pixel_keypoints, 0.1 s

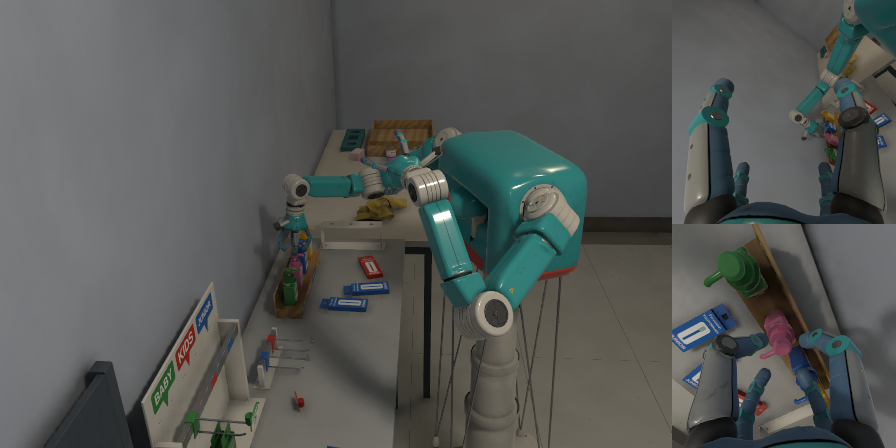R -137 76 2092, -5 90 42, -16 -43 89, 48, tips 0 -31 123, 31 0 123, 0 30 123, -31 0 123. L 137 -147 1545, -27 -34 90, 95 5 30, 126, tips 0 73 123, 73 0 123, 0 -73 123, -73 0 123. Base. Camera 1956, -5 -90 -43

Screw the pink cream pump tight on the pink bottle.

R467469496461526492456506499t500489500i511500500m500511500r489500499 L574428500 B500500500
